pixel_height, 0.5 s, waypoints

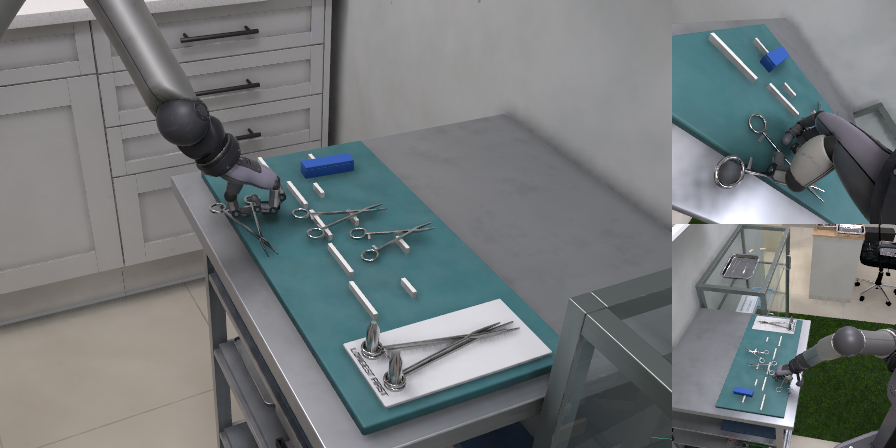R -98 647 995, 0 100 0, 96 0 28, 6, tips 14 26 90, 15 53 91, 5 36 62, -9 34 55. Base. Camera 664, 2 55 83, 100 -3 0

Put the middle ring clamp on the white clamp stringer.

R255219012500500500501t500500500i500501500m500501500r500500500 B500500500
